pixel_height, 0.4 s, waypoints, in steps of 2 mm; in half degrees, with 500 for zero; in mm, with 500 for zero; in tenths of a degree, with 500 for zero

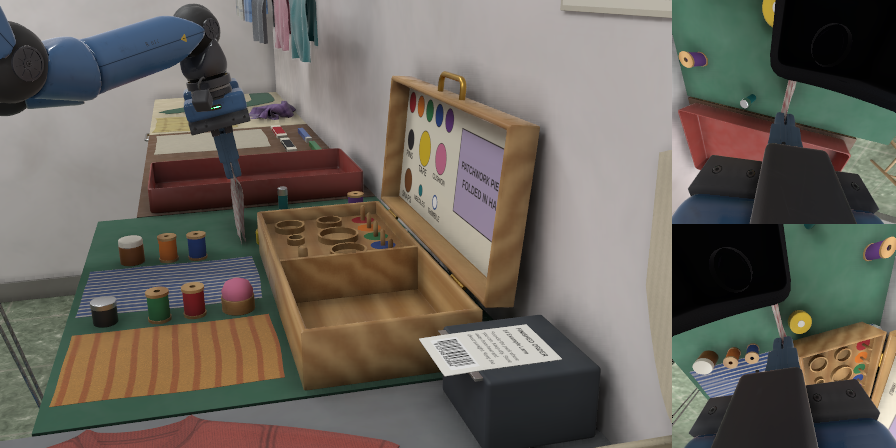R -179 291 1196, 17 98 3, 97 -18 18, 2. L -204 290 1320, 17 98 3, -97 17 -19, 2. Base. Camera 1177, -1 31 95, 100 3 0

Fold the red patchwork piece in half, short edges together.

R216184431500500500499 L213166431500500501499 B500500500
